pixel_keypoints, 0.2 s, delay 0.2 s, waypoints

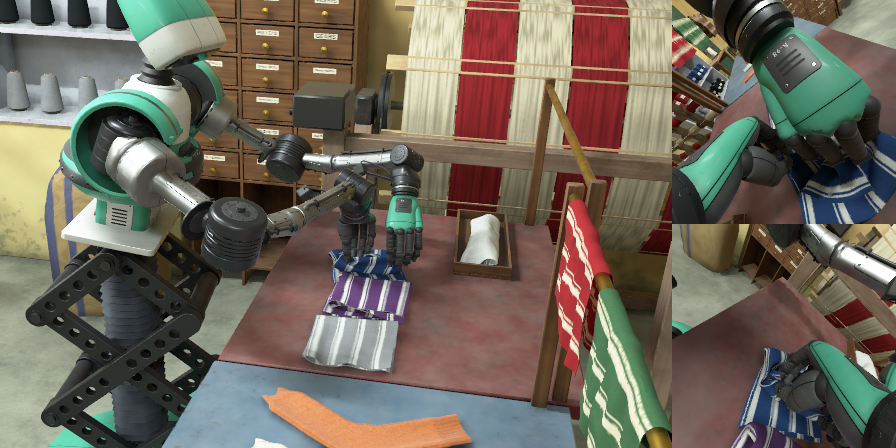R 26 69 1583, -3 93 37, 10 -37 92, 2, tips 15 41 123, 21 57 125, 5 58 125, -12 56 122, -28 58 110. L 124 76 1568, -4 93 37, 9 -37 93, 0, tips 15 -42 122, 21 -57 125, 4 -58 124, -12 -55 122, -28 -57 109. Base. Camera 1513, 3 -92 -39

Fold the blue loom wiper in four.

R513469498510551491511541502t500488502i500507501m499507501r500511500l500510500 L560474500556548502556559491t500513502i500492501m500493501r500489500l500490500 B500500500
